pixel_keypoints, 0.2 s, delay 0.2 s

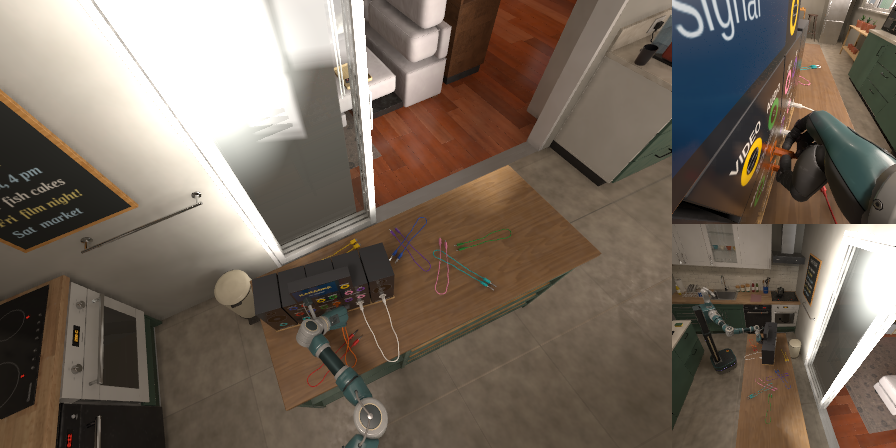R 8 340 1248, 3 2 100, 97 -24 -2, 0, tips 14 37 105, 18 57 108, 7 45 63, -10 43 56, -22 41 51. Base. Camera 2213, -14 -52 -84

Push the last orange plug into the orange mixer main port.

R499633503497621503502620503t507521486i506477482m500500500r500500500l501500501
